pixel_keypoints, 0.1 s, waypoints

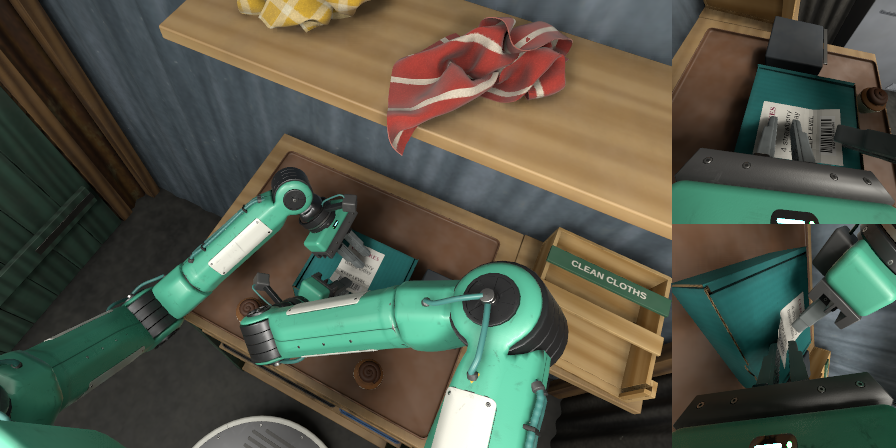R 14 124 835, 59 -24 77, 28 -83 -48, 13. L 51 68 876, 63 62 48, -45 79 -42, 19. Base. Camera 901, 1 -47 -88

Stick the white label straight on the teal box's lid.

R466632499503606501508584497 L487495504519561504527538504 B500500500
